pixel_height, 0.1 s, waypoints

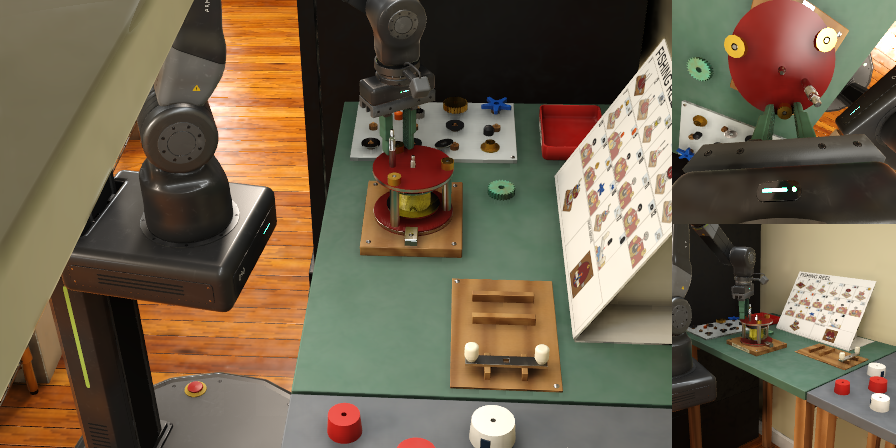R 61 927 1516, 0 100 0, -90 0 -44, 27. Base. Camera 1041, -2 58 81, 100 4 0

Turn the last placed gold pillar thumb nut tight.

R397142114500500500473 B500500500
